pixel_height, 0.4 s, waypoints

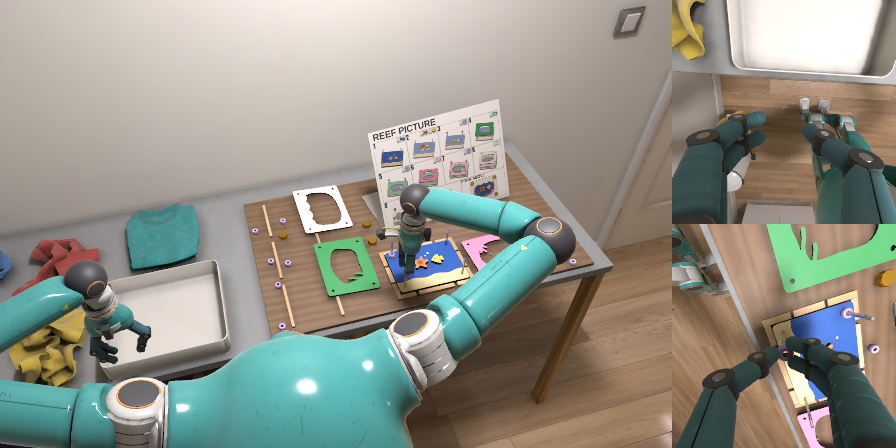R 141 1056 907, -3 100 5, 0 -5 100, 7, tips 0 -13 145, 12 10 147, -12 11 146. L -479 989 632, 0 100 0, 97 0 26, 38, tips 0 28 145, 12 -27 147, -12 -27 147. Base. Camera 1174, -3 71 71, 100 4 0

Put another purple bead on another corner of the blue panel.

R405270095501500501493t500509495i500491496m500493497 L125349185t500500500i500500499m500500499 B500500500
